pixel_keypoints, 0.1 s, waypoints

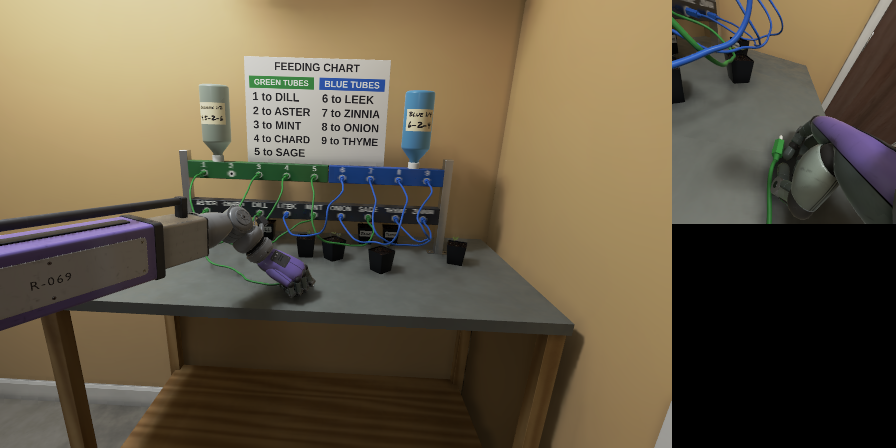R -98 164 870, 8 79 60, 95 12 -28, 0, tips 18 37 104, 19 59 104, 6 37 87, -9 31 79, -18 32 70. Base. Camera 402, 3 -96 -28

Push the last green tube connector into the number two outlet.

R454544502457595503464597503t500499500i500500499m501500500r500500500l501500500 B500500500
